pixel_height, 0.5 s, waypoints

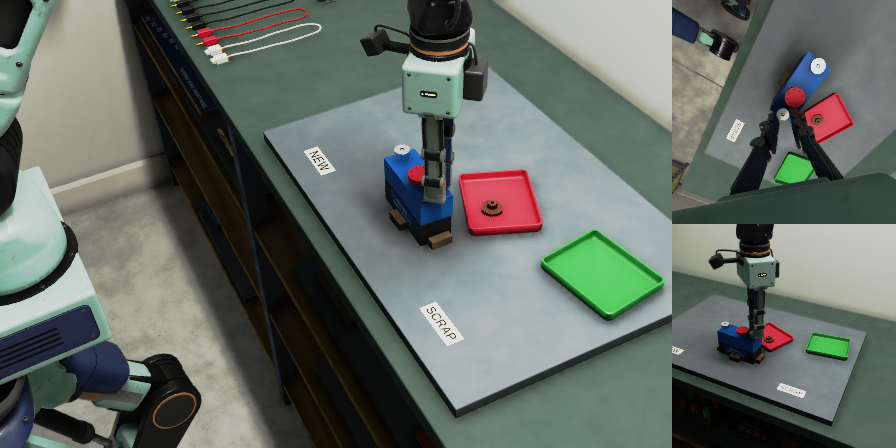R 76 647 789, 0 100 0, 32 0 95, 21. Base. Camera 761, -5 67 74, 100 7 0

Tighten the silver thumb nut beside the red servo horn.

R435180114500557499494 B500500500
